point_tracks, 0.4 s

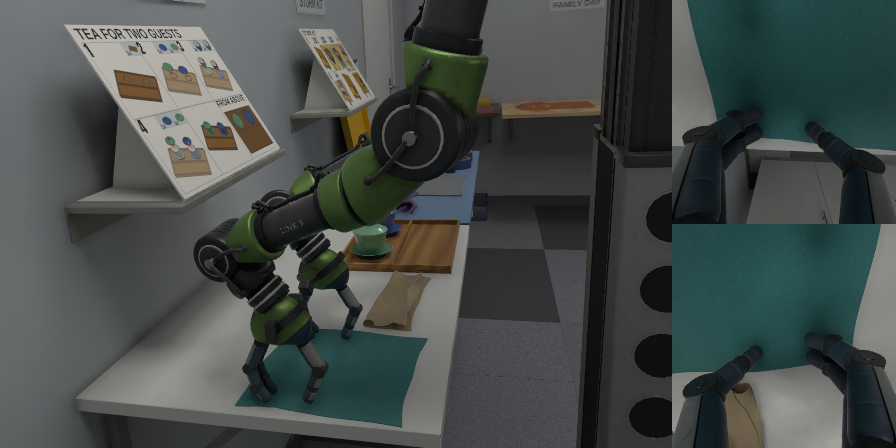R -14 192 1063, 7 95 29, -95 -2 31, 46, tips 0 -32 145, 12 31 146, -12 31 146. L -72 252 882, 7 95 29, 95 3 -30, 46, tips 0 32 145, 12 -31 147, -12 -31 147. Base. Camera 511, -7 -95 -29
0: (322.3, 267.1, 1.028)
1: (344.8, 330.1, 1.053)
2: (310.5, 327.3, 1.073)
3: (0.000, -0.032, 0.145)
4: (0.012, 0.031, 0.146)
5: (-0.012, 0.031, 0.146)
10: (279.5, 318.0, 0.847)
11: (307.5, 392.5, 0.872)
12: (267.0, 387.6, 0.892)
13: (0.000, 0.032, 0.145)
14: (0.012, -0.031, 0.147)
15: (-0.012, -0.031, 0.147)
base: (0.000, 0.000, 0.000)

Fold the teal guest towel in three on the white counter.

0: (322.8, 267.8, 1.029)
1: (342.9, 330.4, 1.056)
2: (313.6, 328.0, 1.073)
3: (0.000, -0.027, 0.145)
4: (0.012, 0.027, 0.146)
5: (-0.012, 0.026, 0.146)
10: (280.8, 319.7, 0.847)
11: (305.5, 393.7, 0.874)
12: (271.0, 389.5, 0.891)
13: (0.000, 0.027, 0.145)
14: (0.012, -0.026, 0.147)
15: (-0.012, -0.026, 0.147)
